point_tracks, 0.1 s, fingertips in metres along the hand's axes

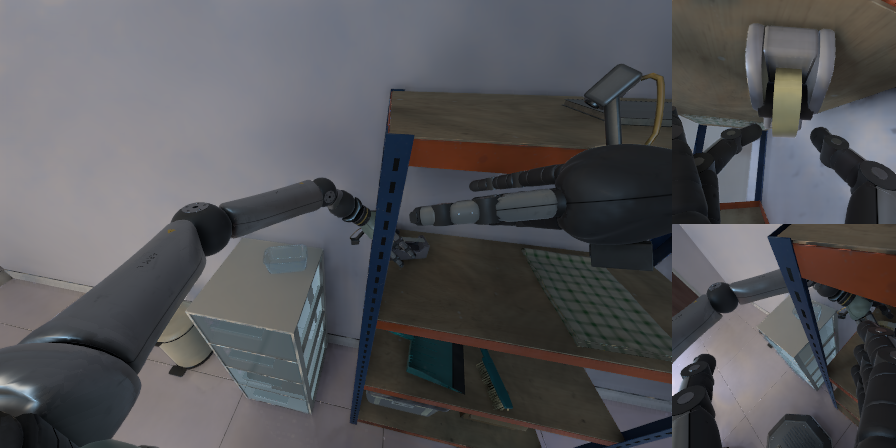R 145 -19 271, -63 3 77, 76 -15 63, 126, tips 0 -75 145, 23 74 147, 0 74 147, -23 74 147. L 200 45 748, 80 43 42, -8 -61 79, 45, tips 0 34 145, 23 -98 133, 0 -28 146, -23 -97 134. Camera 719, 0 -79 -61
0: (624.6, 193.5, 0.179)
1: (428.0, 214.5, 0.225)
2: (482.9, 201.0, 0.317)
3 thumb: (0.000, -0.075, 0.145)
4 index: (0.023, 0.074, 0.147)
5 middle: (0.000, 0.074, 0.147)
6 ring: (-0.023, 0.074, 0.147)
10: (370.0, 220.7, 0.698)
11: (394.6, 230.7, 0.774)
12: (400.5, 244.1, 0.723)
13 thumb: (0.000, 0.034, 0.145)
14 index: (0.023, -0.098, 0.133)
15 middle: (0.000, -0.028, 0.146)
16 ring: (-0.023, -0.097, 0.134)

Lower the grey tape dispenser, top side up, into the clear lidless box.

0: (624.8, 193.5, 0.179)
1: (428.3, 214.5, 0.225)
2: (483.1, 201.0, 0.317)
10: (370.1, 221.7, 0.699)
11: (395.1, 232.4, 0.772)
12: (400.1, 244.0, 0.728)
13 thumb: (0.000, 0.029, 0.145)
14 index: (0.023, -0.102, 0.129)
15 middle: (0.000, -0.024, 0.147)
16 ring: (-0.023, -0.102, 0.129)
